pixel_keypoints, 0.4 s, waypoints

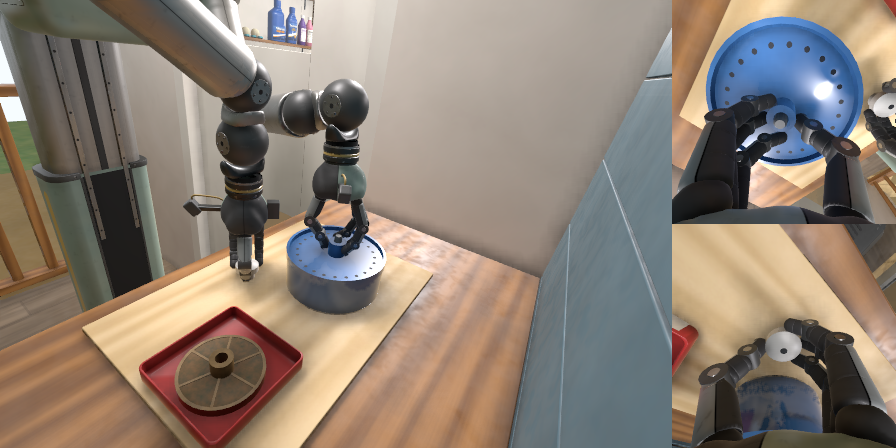R -168 74 594, -12 86 49, -21 -51 84, 36, tips 0 -28 144, 23 10 146, 0 25 146, -23 14 146. L 0 30 584, -6 92 39, -100 -5 -2, 26, tips 0 20 145, 23 -18 146, 0 -24 147, -23 -2 141. Base. Camera 403, 11 -88 -47

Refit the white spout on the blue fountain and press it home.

R415451477415550488416531470t500527490i500486494m500485496r500485494 L504417489481512490517515491t500511500i500487500m500490500r500479505 B500500500
